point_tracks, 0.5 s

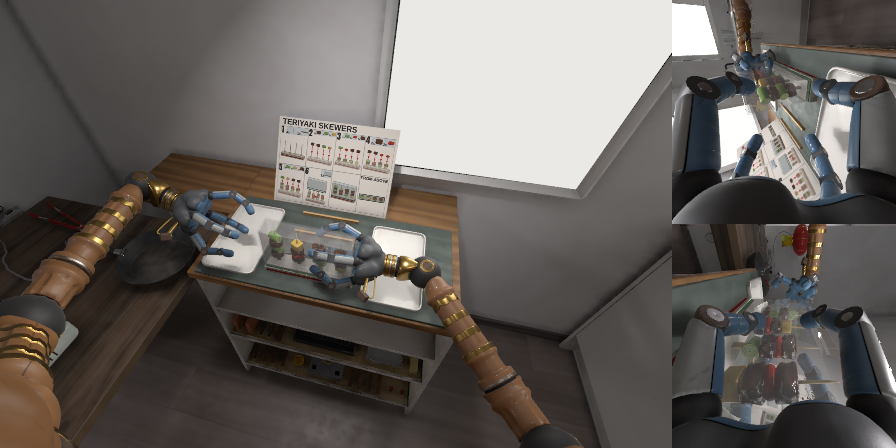R -47 75 836, -97 -17 18, 17 -98 -1, 76, tips 0 -48 178, 46 -2 177, -2 47 177, -47 2 178. L -275 21 865, 89 44 12, -45 89 2, 111, tips 0 65 179, 65 1 178, 0 -65 179, -65 0 179. Base. Head 7 45. Camera 756, 0 -71 -71
0: (361.0, 259.1, 0.814)
1: (314.5, 267.8, 0.836)
2: (320.6, 233.2, 0.835)
3: (0.000, -0.048, 0.178)
4: (0.046, -0.002, 0.177)
5: (-0.002, 0.047, 0.177)
6: (-0.047, 0.002, 0.178)
10: (196.9, 211.5, 0.850)
11: (227.1, 251.2, 0.867)
12: (247.4, 209.6, 0.863)
13: (0.000, 0.065, 0.179)
14: (0.065, 0.001, 0.178)
15: (0.000, -0.065, 0.179)
16: (-0.065, 0.000, 0.179)
base: (0.000, 0.000, 0.000)
head: (0.121, 0.779)

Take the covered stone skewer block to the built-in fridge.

0: (362.1, 255.3, 0.804)
1: (315.5, 261.3, 0.826)
2: (320.7, 231.8, 0.825)
3: (0.000, -0.019, 0.165)
4: (0.009, 0.004, 0.160)
5: (0.003, 0.009, 0.159)
6: (-0.009, -0.005, 0.159)
10: (196.9, 211.4, 0.850)
11: (227.1, 251.2, 0.867)
12: (247.5, 209.5, 0.863)
13: (0.000, 0.066, 0.179)
14: (0.066, 0.000, 0.178)
16: (-0.066, -0.001, 0.179)
